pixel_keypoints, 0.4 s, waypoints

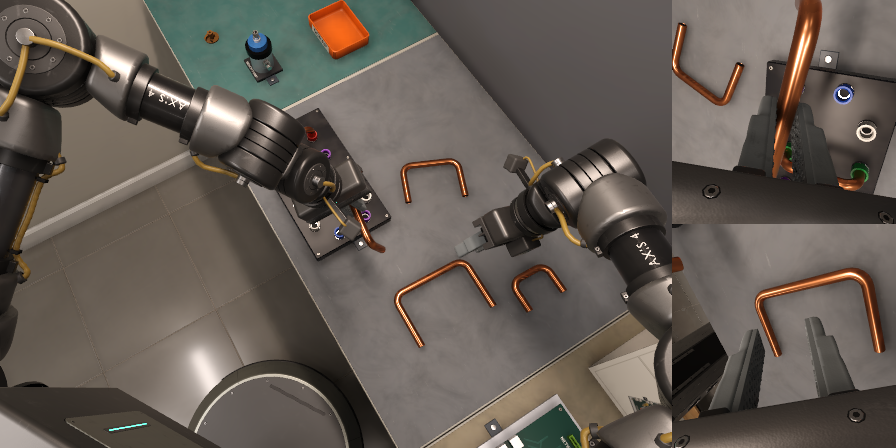R 226 38 767, -42 40 82, 84 -16 51, 32. L 31 -28 786, 42 21 89, -84 45 29, 13. Base. Camera 1745, -2 -34 -94

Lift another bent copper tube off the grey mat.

R720553519670591542693573525 L478395549483445544492438558 B500500500
